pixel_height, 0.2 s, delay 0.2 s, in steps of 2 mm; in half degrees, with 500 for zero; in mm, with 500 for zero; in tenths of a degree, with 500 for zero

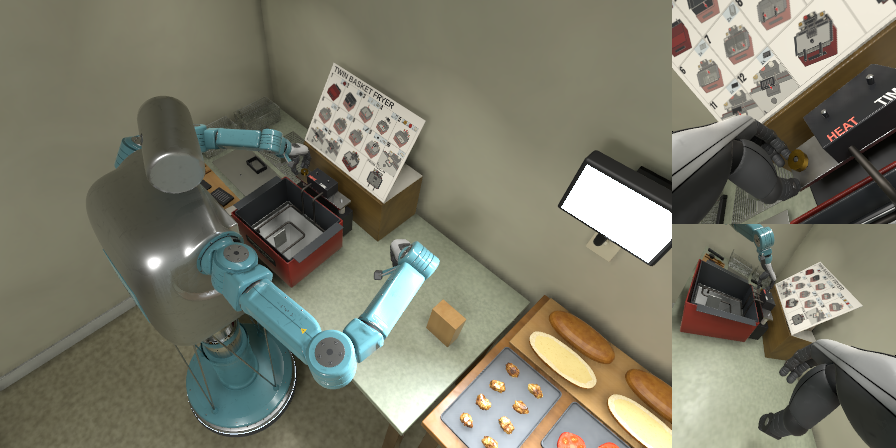R 154 1006 643, 0 100 0, -2 0 100, 58, tips 15 10 124, 21 84 125, 4 83 125. L -136 1150 1165, 1 100 0, -62 0 -78, 26, tips 12 -27 124, 21 -68 125, 4 -68 125. Base. Camera 2139, -1 78 62, 100 1 0

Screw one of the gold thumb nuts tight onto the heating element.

R396269566500500500501t500500500i500500500m500500500 L308174495500500500501t503501500i500500500m500500500 B500500500
